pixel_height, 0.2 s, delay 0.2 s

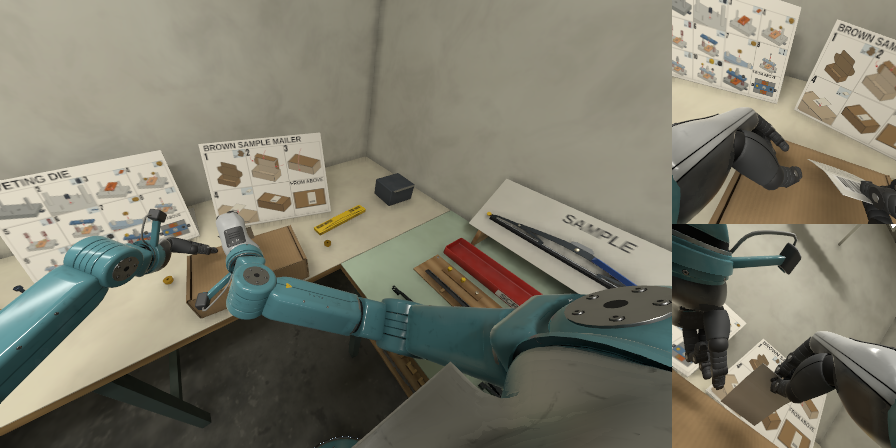R -244 372 390, -33 64 69, -27 -77 58, 0, tips 16 39 124, 23 48 125, 4 49 125. L -329 431 386, 59 64 49, 79 -33 -52, 17, tips 15 -24 124, 15 -69 126, 7 -43 74. Base. Head -31 42. Camera 570, 0 67 74, 100 0 0

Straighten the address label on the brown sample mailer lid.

R235231186500502500500t504526488i496484492m501491495 L207248139500500500494t500496500i500505500m500500500 B500500500
